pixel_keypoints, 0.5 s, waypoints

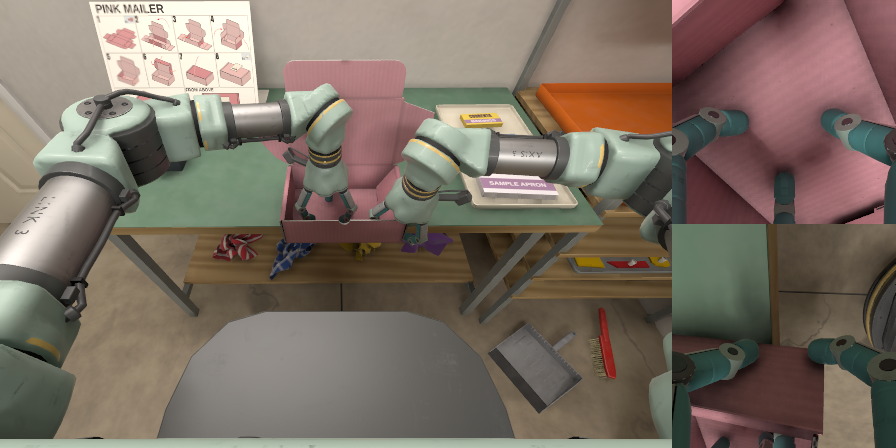R 133 1 630, -3 42 91, -50 78 -38, 49, tips 0 -30 145, 26 14 145, -32 19 146. L -19 -30 667, 1 61 79, 5 -79 61, 62, tips 0 40 146, 33 -19 145, -34 -19 145. Base. Head 0 52. Camera 525, 0 -61 -79

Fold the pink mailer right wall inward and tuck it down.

R577467506567476510552518519t500494502i504503502m503498501 L488425512491462513489506507t500501500i503499501m498498501 B500500500
